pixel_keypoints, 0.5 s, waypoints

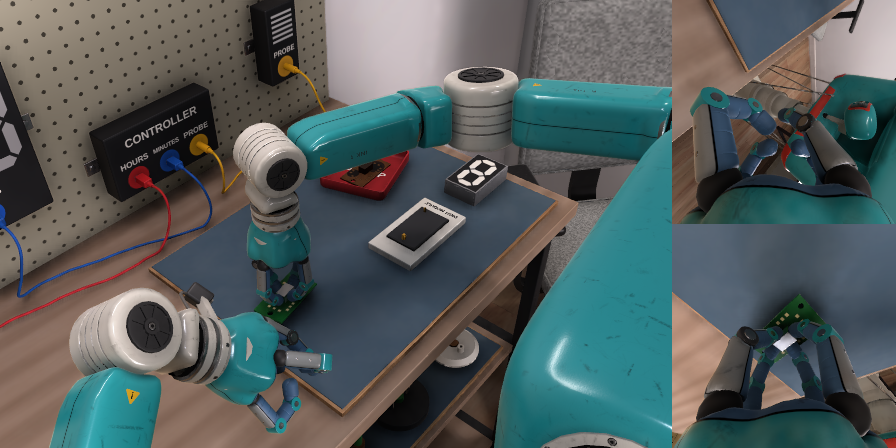R -70 90 913, 3 77 64, 84 32 -43, 9, tips 0 -11 123, 16 0 123, 0 12 123, -15 0 123. L -27 150 693, 68 27 68, 7 -95 31, 6, tips 0 0 123, 20 0 91, 0 -19 91, -20 0 91. Base. Camera 696, -3 -77 -64

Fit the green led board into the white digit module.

R481431509479533505491540509t500517490i475499485m500479486r524500485 L381690500i500500500m500500500r500500500 B500500500
